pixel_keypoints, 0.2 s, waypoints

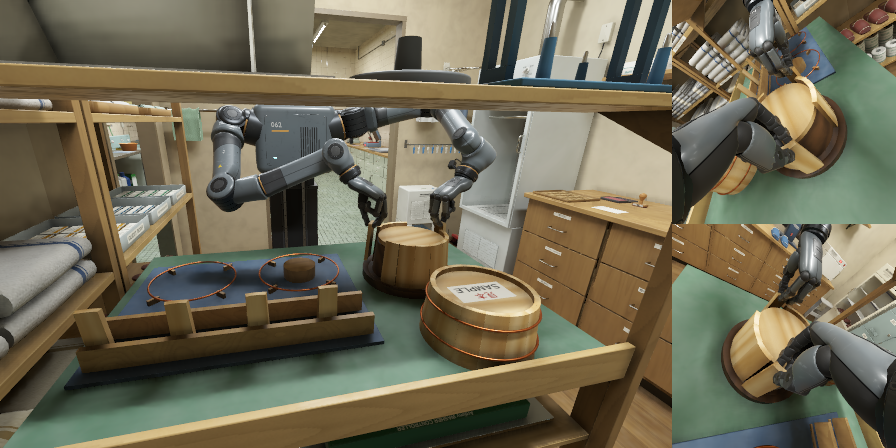R 104 -8 886, 0 96 30, 96 8 -26, 5, tips 17 36 124, 25 59 124, 6 56 125, -13 42 57. L 309 -10 904, -2 95 32, 88 -13 46, 6, tips 17 -34 124, 24 -55 125, 6 -57 124, -14 -43 57. Base. Camera 1227, 1 -95 -32

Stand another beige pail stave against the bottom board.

R539437500534499497540499501t502517494i499493497m500491496r500500500 L605438497601497497597499501t502483494i499510497m500506498r500500500 B500500500
